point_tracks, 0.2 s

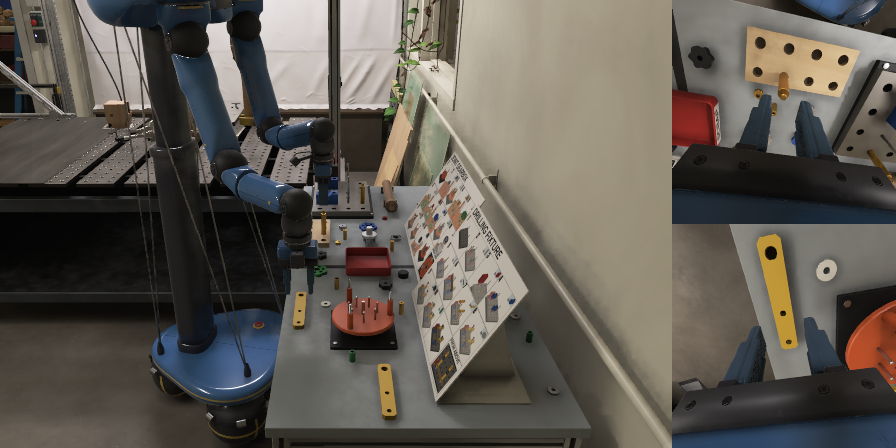R -91 158 1394, 0 91 41, 100 -1 1, 45. L -39 -78 1775, 1 91 41, 0 -41 91, 30. Base. Camera 798, 0 -91 -41
0: (296.9, 243.5, 1.344)
1: (285.4, 286.9, 1.394)
2: (311.5, 286.7, 1.394)
10: (322.1, 162.1, 1.726)
11: (323.0, 195.4, 1.798)
12: (322.6, 201.3, 1.753)
base: (0.000, 0.000, 0.000)

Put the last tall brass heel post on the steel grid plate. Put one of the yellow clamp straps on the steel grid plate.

0: (297.0, 246.4, 1.349)
1: (285.5, 289.7, 1.398)
2: (311.6, 289.4, 1.398)
10: (322.2, 165.6, 1.731)
11: (323.1, 198.7, 1.803)
12: (322.7, 204.7, 1.757)
